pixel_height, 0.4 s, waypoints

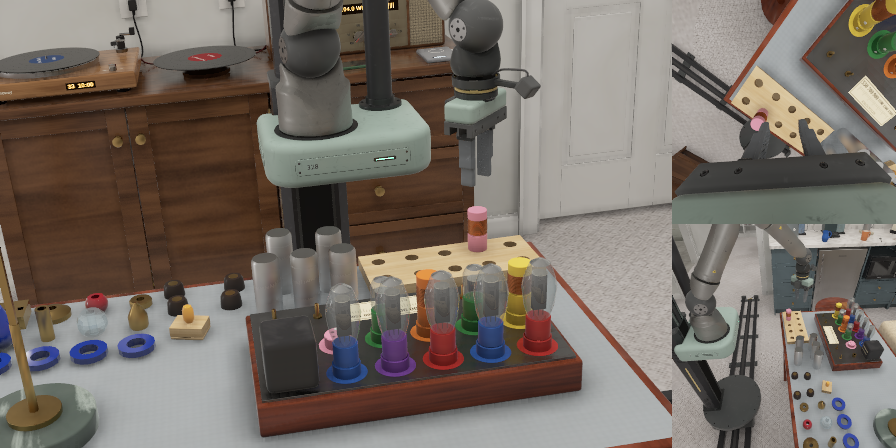R 181 494 1314, 0 100 -1, -58 -1 -81, 41. Base. Camera 675, -3 39 92, 100 7 0

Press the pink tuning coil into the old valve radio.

R476183138501499500500 B500500500
